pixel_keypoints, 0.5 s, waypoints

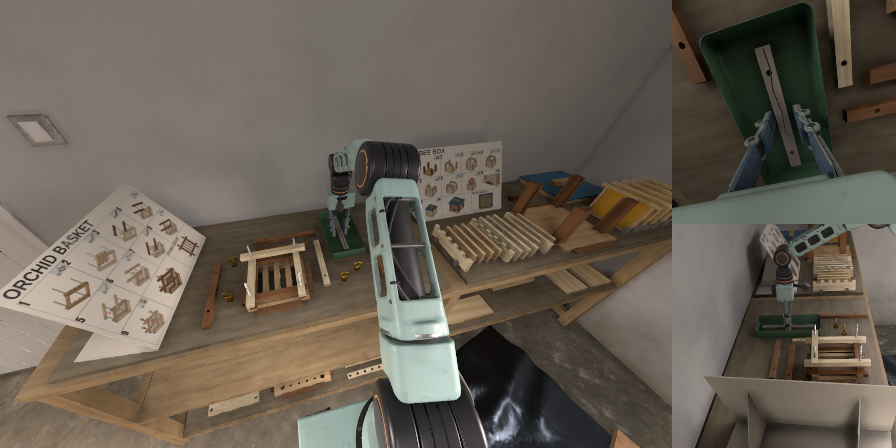R 13 23 893, 0 77 64, -97 16 -19, 33. Base. Camera 630, 0 -77 -64

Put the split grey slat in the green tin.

R502464477510501480494505478
